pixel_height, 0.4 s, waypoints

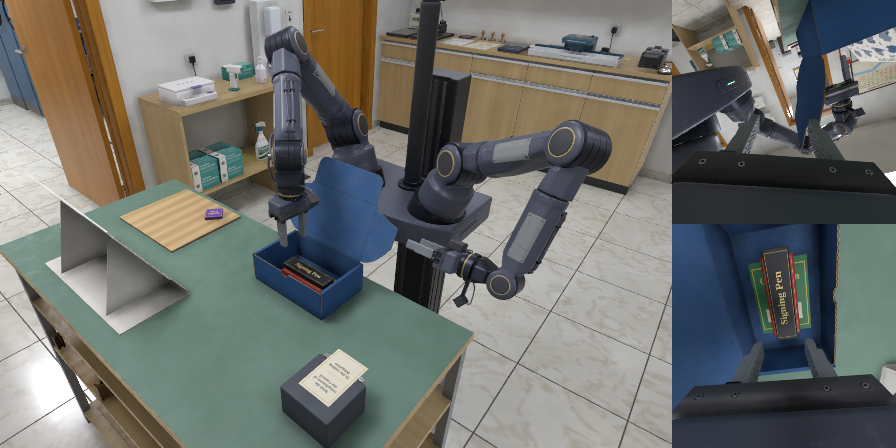R -108 643 969, 0 100 0, -70 0 -72, 54. L 206 629 915, -75 1 66, -59 -43 -68, 64. Base. Camera 770, 0 53 85, 100 0 0

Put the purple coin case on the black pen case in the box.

R270218139501517500528 L417243141500500500500 B500500500
